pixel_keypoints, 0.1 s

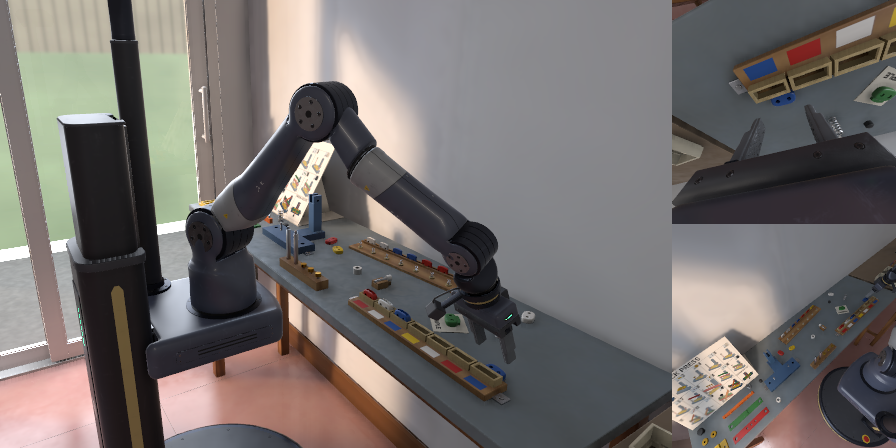R 286 221 924, 33 81 49, -50 -29 82, 60. Base. Camera 570, 2 -95 -32

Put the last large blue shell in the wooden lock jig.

R659594523675696508643664509 B500500500
